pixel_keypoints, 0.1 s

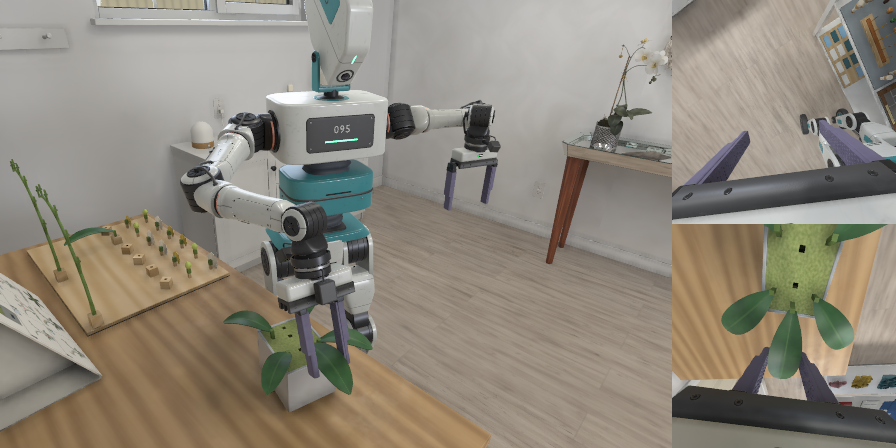R -13 248 775, 16 98 15, 85 -21 49, 52. L 393 -66 1304, -2 90 43, -91 16 -37, 128. Base. Camera 713, 2 -90 -43

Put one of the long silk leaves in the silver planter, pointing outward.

R481614503475719505508699502 B500500500
